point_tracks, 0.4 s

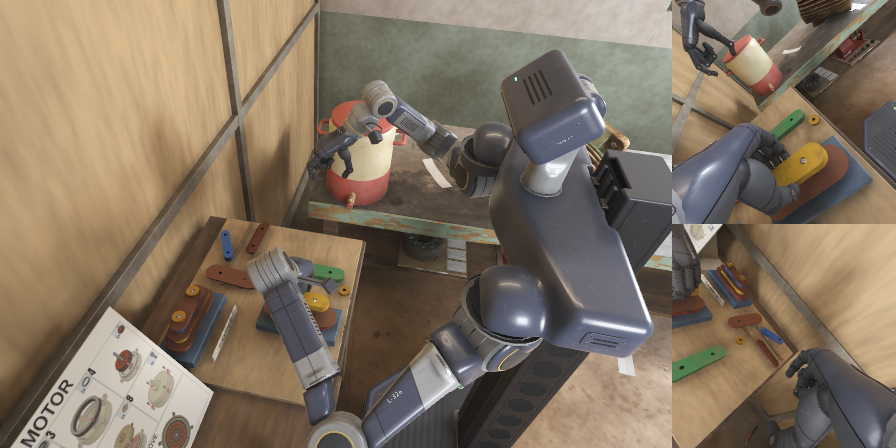R -16 -124 1143, -4 72 69, -99 8 -14, 42, tips 15 7 118, 15 86 119, 6 43 74, -10 40 66, -21 39 59. L -77 163 981, -4 73 68, -27 65 -72, 28, tips 15 -25 124, 21 -68 126, 4 -68 125, -12 -67 122, -28 -64 109. Base. Camera 912, 4 -72 -69
0: (330.5, 136.0, 1.061)
1: (340.5, 174.8, 1.148)
2: (317.0, 176.3, 1.139)
3: (0.015, 0.007, 0.118)
4: (0.015, 0.086, 0.119)
5: (0.006, 0.043, 0.074)
6: (-0.010, 0.040, 0.066)
7: (-0.021, 0.039, 0.059)
10: (300.2, 259.2, 0.900)
11: (297.3, 303.8, 0.964)
12: (304.2, 287.4, 0.998)
13: (0.015, -0.025, 0.124)
14: (0.021, -0.068, 0.126)
15: (0.004, -0.068, 0.125)
16: (-0.012, -0.067, 0.122)
17: (-0.028, -0.064, 0.109)
base: (0.000, 0.000, 0.000)

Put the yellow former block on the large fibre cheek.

3: (0.015, 0.008, 0.117)
5: (0.006, 0.044, 0.074)
10: (300.2, 260.5, 0.902)
11: (298.4, 302.2, 0.971)
12: (303.1, 291.0, 0.995)
13: (0.015, -0.053, 0.115)
14: (0.020, -0.052, 0.121)
15: (0.004, -0.060, 0.122)
16: (-0.013, -0.063, 0.121)
